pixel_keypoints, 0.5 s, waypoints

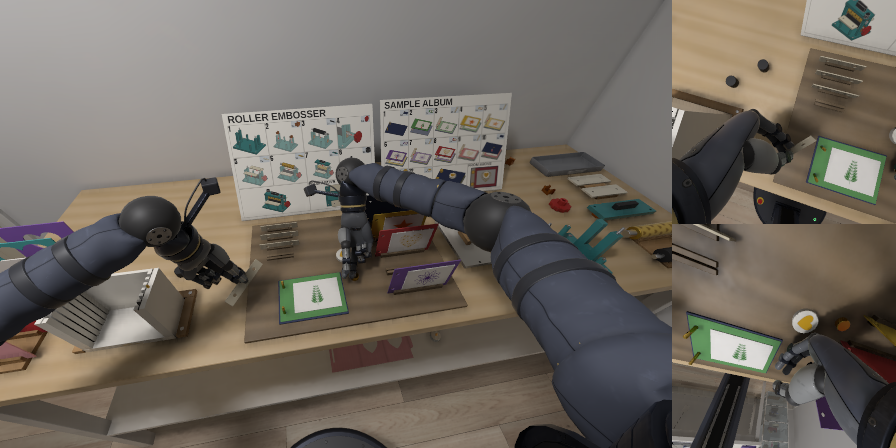R 27 107 612, -7 88 -47, 20 48 86, 15, tips 15 32 124, 24 62 125, 7 62 125, -10 41 61, -22 40 56. L -199 113 560, 63 63 45, 62 -5 -79, 0, tips 15 -42 124, 24 -54 125, 7 -54 125, -10 -43 56, -22 -41 51. Base. Head -10 46. Camera 575, 0 -70 -72

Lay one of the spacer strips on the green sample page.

R518460408512536444514539464t500498500i500500500m500501500r500500503l500500504 L365555526423586516419589513t502485494i498508497m499507496r500501500l501500500 B500500500
